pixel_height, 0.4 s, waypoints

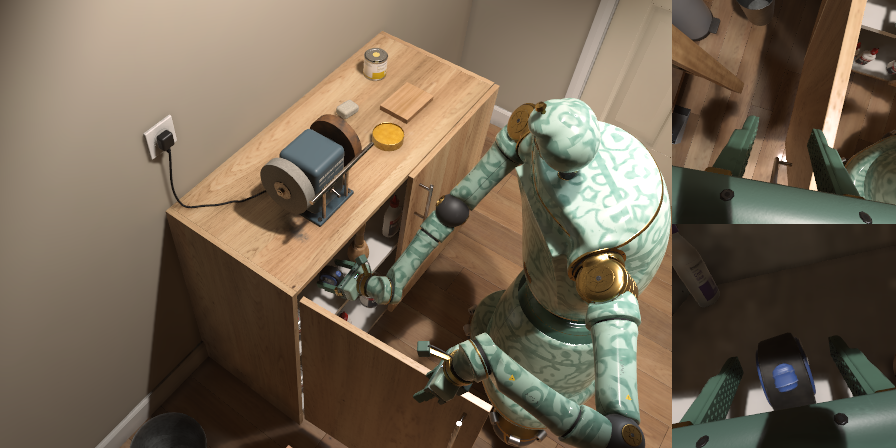R 15 1673 1131, -78 37 51, 55 0 84, 86. L 217 1322 609, -37 92 14, 53 8 84, 50. Camera 1715, 2 78 62, 100 -2 0

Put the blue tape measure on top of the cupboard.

R327272039500499500500 L425385392
